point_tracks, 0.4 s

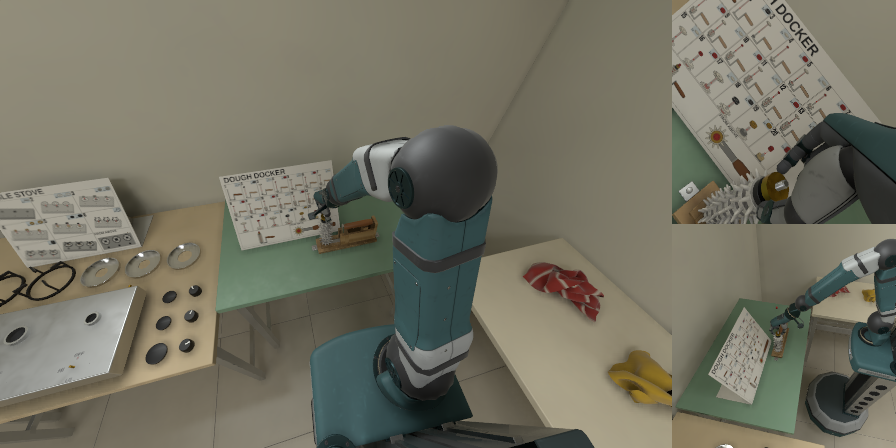R -42 -31 797, 5 62 79, -43 -70 57, 21, tips 14 21 125, 16 71 126, 7 44 69. Base. Head -10 50. Camera 778, 0 -64 -77
0: (320.0, 189.4, 0.702)
1: (325.6, 218.1, 0.785)
2: (321.1, 210.3, 0.808)
3: (0.014, 0.021, 0.125)
4: (0.016, 0.071, 0.126)
5: (0.007, 0.044, 0.069)
base: (0.000, 0.000, 0.000)
head: (-0.174, 0.874)

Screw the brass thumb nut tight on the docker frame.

0: (310.1, 209.9, 0.680)
1: (327.6, 217.3, 0.790)
2: (317.6, 213.3, 0.801)
3: (0.015, 0.022, 0.125)
5: (0.006, 0.044, 0.074)
